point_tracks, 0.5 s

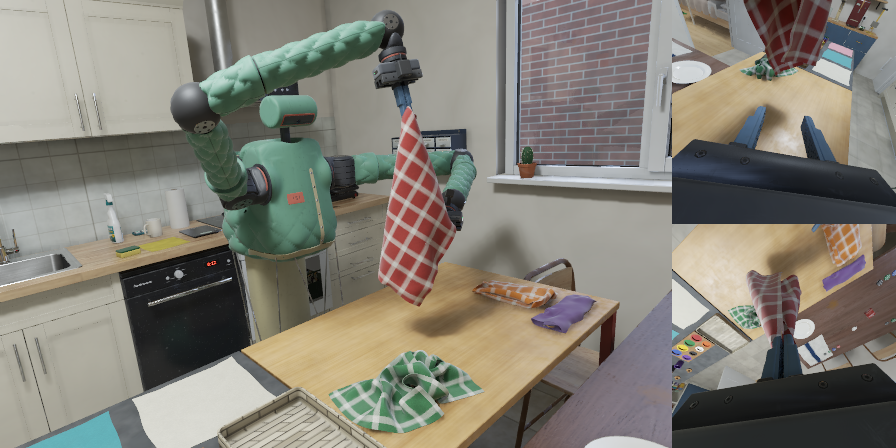R 175 -278 1055, 24 97 2, 92 -24 32, 3. L 312 45 1315, -42 59 -69, -87 -4 49, 50. Base. Camera 707, -8 -97 -23
0: (393.8, 63.5, 1.052)
1: (401.5, 111.5, 1.051)
2: (409.4, 110.1, 1.058)
10: (445.0, 215.3, 1.398)
11: (424.6, 237.0, 1.332)
12: (447.1, 238.3, 1.297)
base: (0.000, 0.000, 0.000)

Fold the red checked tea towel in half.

0: (393.8, 63.5, 1.052)
1: (401.1, 111.5, 1.050)
2: (409.9, 110.0, 1.058)
10: (446.8, 218.6, 1.364)
11: (424.1, 238.9, 1.299)
12: (445.7, 240.7, 1.263)
